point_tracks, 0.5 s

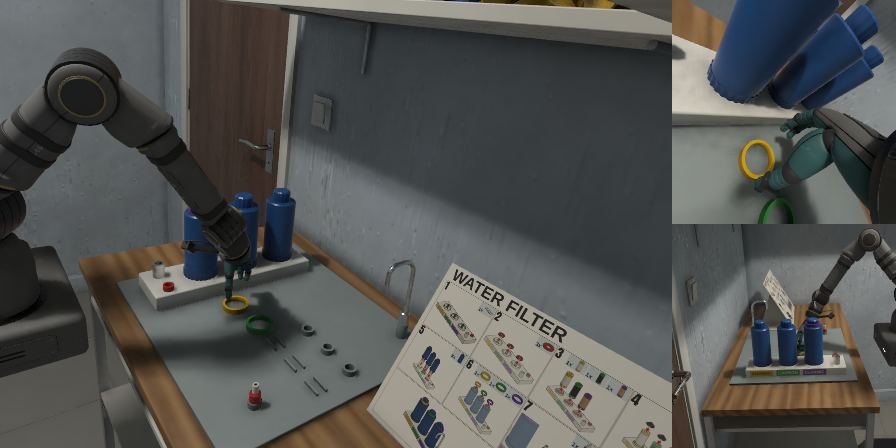R -219 133 999, -13 91 39, 20 -36 91, 70, tips 13 -2 105, 20 81 106, 6 80 105. Base. Camera 608, 12 -91 -39
0: (238.0, 234.4, 0.952)
1: (227.3, 293.7, 0.958)
2: (243.5, 274.0, 1.040)
3: (0.013, -0.002, 0.105)
4: (0.020, 0.081, 0.106)
5: (0.006, 0.080, 0.105)
base: (0.000, 0.000, 0.000)

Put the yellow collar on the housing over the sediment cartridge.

0: (237.3, 243.5, 0.961)
1: (226.9, 302.2, 0.967)
2: (243.0, 281.9, 1.048)
5: (0.006, 0.081, 0.105)
